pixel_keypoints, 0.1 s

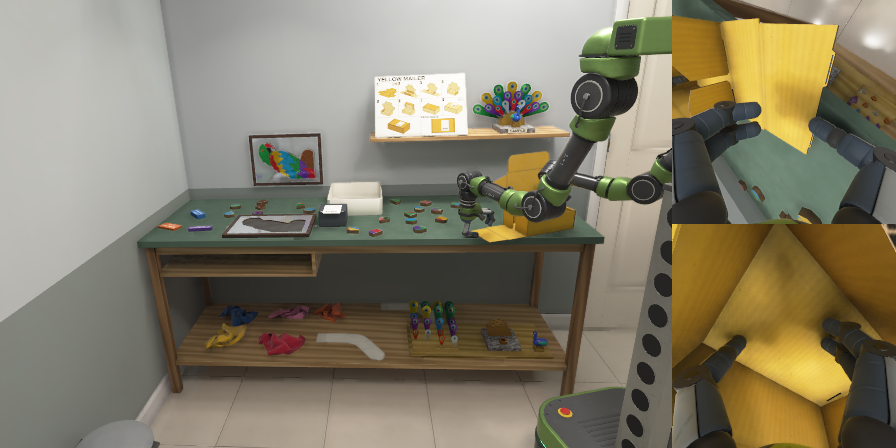R 873 -10 1974, 2 94 33, -44 30 -85, 84, tips 0 -52 145, 12 49 147, -12 49 146. L 594 24 1902, 62 62 48, -72 69 3, 47, tips 0 33 129, 12 -30 130, -12 -31 131. Base. Camera 703, -4 -94 -33

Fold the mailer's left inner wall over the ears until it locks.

R710459502707494504706507499t500500500i500501501m500500500 L633476501642512501652499501t500499500i500500500m500500500 B500500500
